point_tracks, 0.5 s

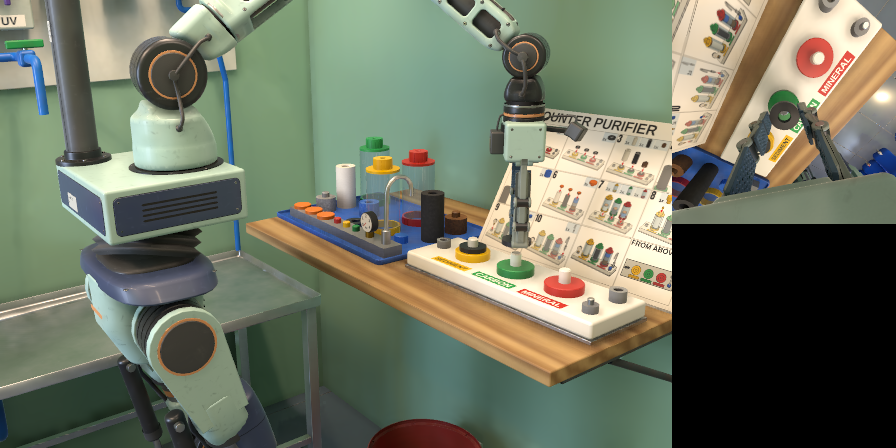R 301 9 1193, 3 96 29, -15 29 -95, 46. Base. Camera 479, -3 -96 -29
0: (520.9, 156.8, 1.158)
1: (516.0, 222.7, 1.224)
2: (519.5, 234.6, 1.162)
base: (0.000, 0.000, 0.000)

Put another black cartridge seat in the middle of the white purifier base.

0: (520.3, 168.2, 1.164)
1: (515.6, 234.1, 1.225)
2: (518.5, 244.7, 1.172)
